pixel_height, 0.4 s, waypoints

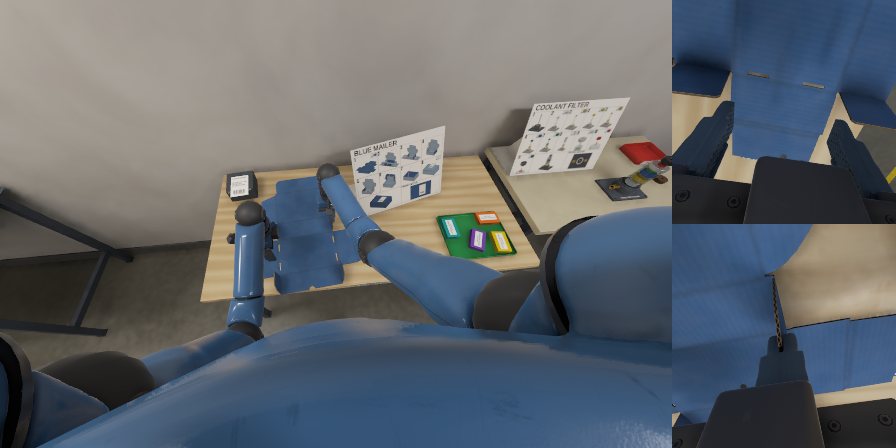R -20 789 479, 3 99 -17, 98 0 18, 2. L -234 741 333, 0 100 3, 18 3 -98, 88. Base. Head -10 60. Camera 861, 0 87 50, 100 0 0

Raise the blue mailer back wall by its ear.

R331221075531500506498 L270245120 B500500500 E501500
